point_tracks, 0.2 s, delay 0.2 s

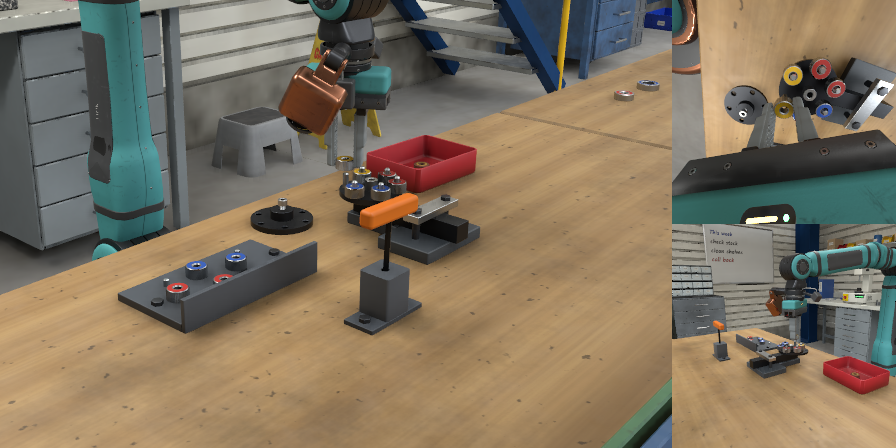R 12 -91 1249, -1 93 38, 98 8 -17, 24. Camera 483, 1 -93 -38
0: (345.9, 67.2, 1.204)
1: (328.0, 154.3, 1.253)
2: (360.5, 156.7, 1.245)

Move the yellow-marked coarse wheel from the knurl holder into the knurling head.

0: (345.6, 83.1, 1.212)
1: (336.6, 169.6, 1.259)
2: (351.4, 170.7, 1.256)
